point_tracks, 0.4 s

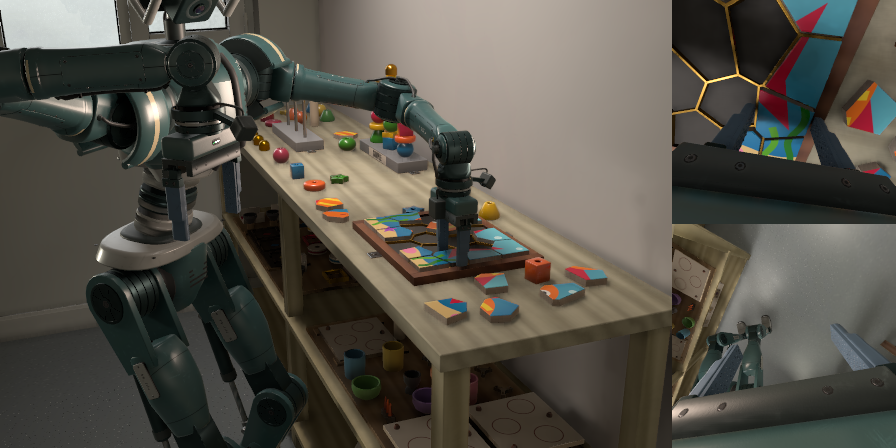R -173 -9 1056, 3 94 33, -44 31 -84, 110. L 226 56 1516, 2 95 32, 32 30 -90, 71. Base. Camera 597, -3 -94 -33
0: (199.2, 128.9, 1.016)
1: (233.5, 202.2, 1.110)
2: (177.7, 231.5, 1.001)
10: (452.7, 192.5, 1.477)
11: (462.1, 259.7, 1.475)
12: (440.7, 244.3, 1.557)
base: (0.000, 0.000, 0.000)

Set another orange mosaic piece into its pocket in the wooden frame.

10: (452.7, 183.3, 1.472)
11: (464.4, 250.3, 1.471)
12: (438.7, 236.1, 1.549)
